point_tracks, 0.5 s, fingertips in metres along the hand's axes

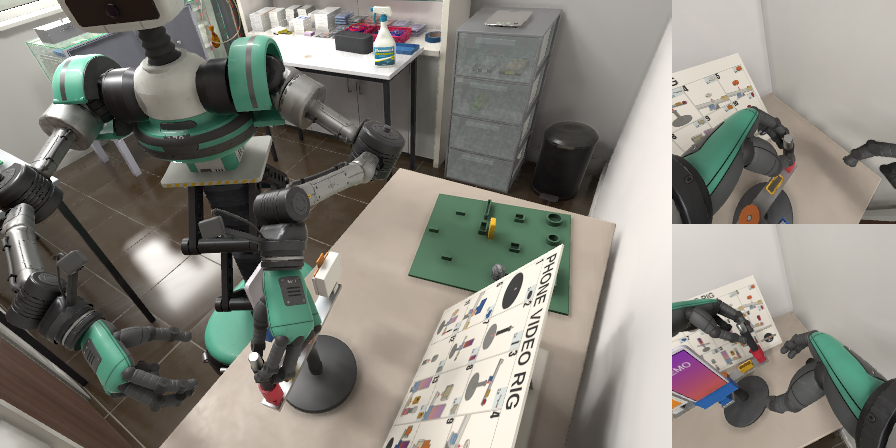R -227 205 574, 79 23 56, 33 62 -71, 72, tips 14 3 124, 24 90 126, 6 91 125, -10 40 66, -21 39 60. L -103 196 533, -37 85 38, -54 -53 66, 12, tips 15 -33 124, 24 -61 125, 6 -60 125, -10 -43 56, -22 -41 51. Base. Camera 721, -12 -73 -68
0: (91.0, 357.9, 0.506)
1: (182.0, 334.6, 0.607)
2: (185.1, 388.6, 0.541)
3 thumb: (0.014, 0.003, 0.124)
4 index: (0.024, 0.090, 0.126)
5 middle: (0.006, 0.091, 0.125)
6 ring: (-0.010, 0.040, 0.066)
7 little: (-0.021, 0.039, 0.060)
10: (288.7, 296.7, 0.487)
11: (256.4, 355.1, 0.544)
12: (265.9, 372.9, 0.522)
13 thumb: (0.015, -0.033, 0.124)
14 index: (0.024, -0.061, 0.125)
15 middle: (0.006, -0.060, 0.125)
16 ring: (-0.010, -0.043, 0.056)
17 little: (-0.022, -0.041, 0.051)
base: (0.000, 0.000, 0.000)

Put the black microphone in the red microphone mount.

0: (91.1, 358.3, 0.506)
1: (182.1, 334.9, 0.607)
2: (185.3, 389.0, 0.541)
6 ring: (-0.009, 0.040, 0.066)
7 little: (-0.021, 0.039, 0.059)
10: (290.9, 303.8, 0.497)
11: (260.9, 363.4, 0.549)
12: (266.7, 374.4, 0.536)
13 thumb: (0.018, -0.060, 0.113)
14 index: (0.022, -0.046, 0.120)
15 middle: (0.006, -0.048, 0.120)
16 ring: (-0.010, -0.043, 0.055)
17 little: (-0.021, -0.041, 0.052)
